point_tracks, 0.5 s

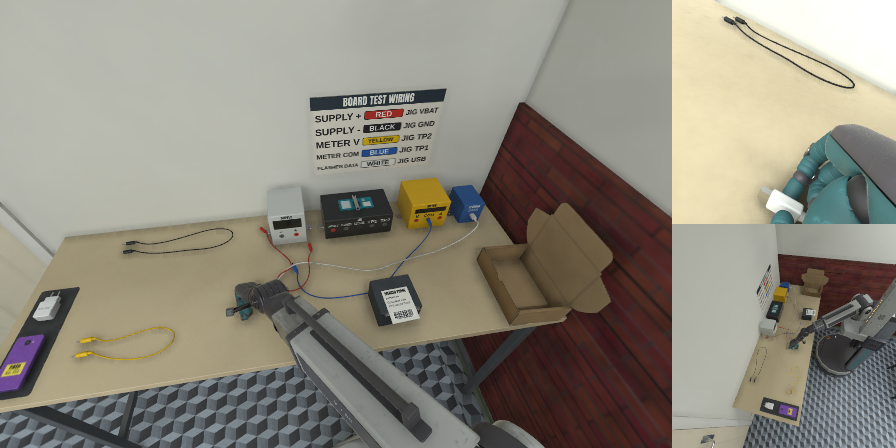R -282 258 937, -30 77 57, -45 -64 62, 0, tips 18 35 102, 19 59 103, 6 33 80, -8 30 73, -17 31 64. Base. Head 0 46. Camera 849, 0 -69 -72
0: (245.6, 283.3, 0.869)
1: (241.0, 312.6, 0.931)
2: (239.2, 307.2, 0.943)
3: (0.018, 0.035, 0.102)
4: (0.019, 0.059, 0.103)
5: (0.006, 0.033, 0.080)
6: (-0.008, 0.030, 0.073)
7: (-0.017, 0.031, 0.064)
base: (0.000, 0.000, 0.000)
head: (0.000, 0.804)

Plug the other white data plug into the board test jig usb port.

0: (245.6, 283.2, 0.869)
1: (240.9, 312.6, 0.931)
2: (239.2, 307.1, 0.943)
3: (0.018, 0.038, 0.103)
4: (0.019, 0.056, 0.102)
5: (0.006, 0.033, 0.076)
6: (-0.008, 0.028, 0.067)
7: (-0.016, 0.031, 0.061)
head: (-0.002, 0.804)
